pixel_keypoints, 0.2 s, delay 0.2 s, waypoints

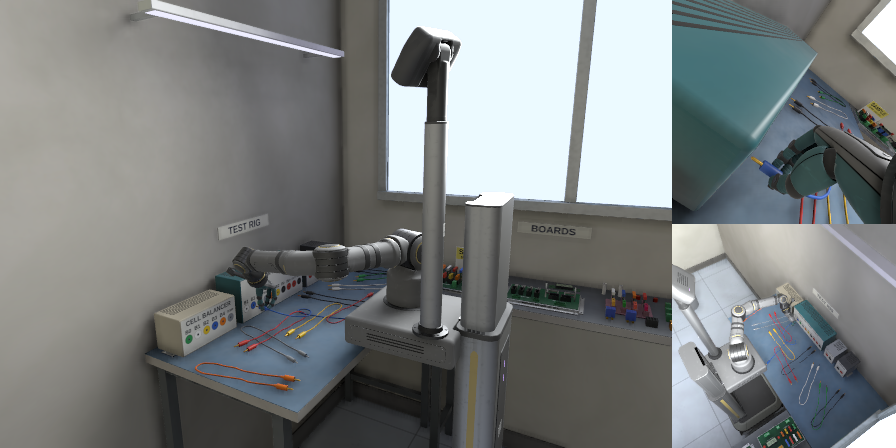R -236 272 1428, -11 96 25, 61 -13 79, 7, tips 11 29 105, 18 49 106, 3 49 105. Base. Camera 625, -2 -98 -22

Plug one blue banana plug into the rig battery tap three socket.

R427570506422621509426618503t504512496i500491497m500496499 B500500500
